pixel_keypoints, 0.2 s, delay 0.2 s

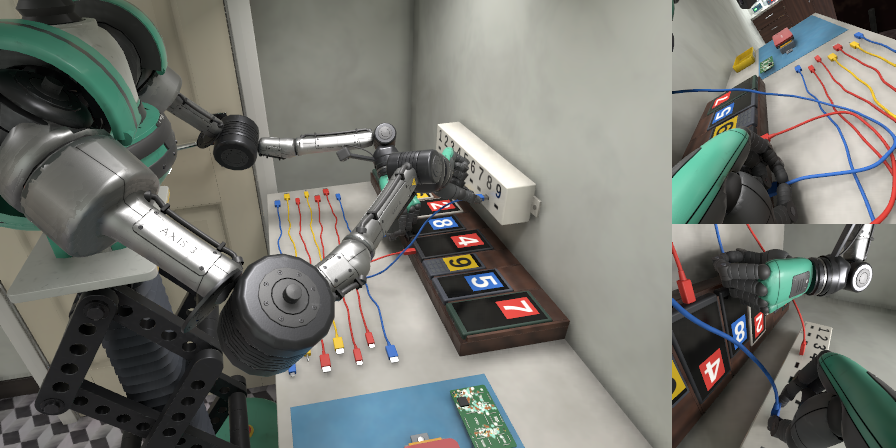R 251 -53 819, 86 33 40, -22 -46 86, 4, tips 16 34 125, 15 61 126, 7 45 66, -10 42 58, -22 41 53. L 117 31 970, -4 91 42, -29 -41 86, 0, tips 18 -38 106, 19 -53 108, 6 -43 69, -10 -41 61, -21 -40 56. Base. Camera 1418, -6 -85 -52

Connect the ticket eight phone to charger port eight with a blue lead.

R587421496638460502634454496t499512496i502487496m500500498r500500498l500501498 L561441498t500497498i501504498m500500500r500500500l500500500 B500500500
